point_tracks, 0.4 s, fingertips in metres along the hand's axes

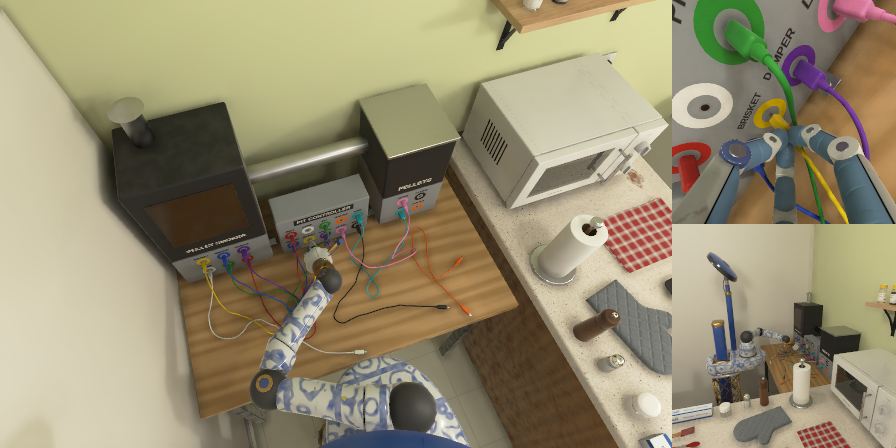R -81 84 1418, -25 -30 92, 22 91 36, 0, tips 0 -3 148, 10 7 147, -7 6 147. Base. Camera 1335, -1 -49 -87
0: (318.5, 261.7, 1.307)
1: (310.3, 245.2, 1.414)
2: (311.8, 250.6, 1.421)
3 thumb: (0.000, -0.003, 0.148)
4 index: (0.010, 0.007, 0.147)
5 middle: (-0.007, 0.006, 0.147)
base: (0.000, 0.000, 0.000)

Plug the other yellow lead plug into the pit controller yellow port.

0: (317.6, 258.3, 1.311)
1: (309.4, 242.1, 1.417)
2: (310.9, 247.4, 1.425)
3 thumb: (0.000, 0.001, 0.144)
4 index: (0.000, 0.000, 0.142)
5 middle: (0.003, -0.002, 0.142)
